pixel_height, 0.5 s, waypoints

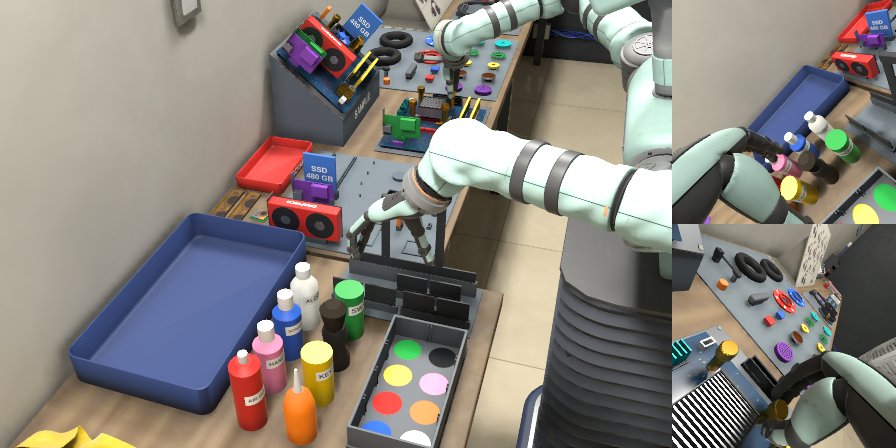R 254 779 1624, 1 100 0, 28 0 96, 23, tips 10 21 104, 20 56 105, 6 58 106. L 55 608 771, 6 100 -2, 94 -6 -33, 81, tips 13 10 103, 18 -89 104, 3 -90 105. Base. Camera 841, -2 58 81, 100 4 0

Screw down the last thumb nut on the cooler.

R450091062499396501501t503499500i500502500m500500500 L393252234501500501500 B500500500
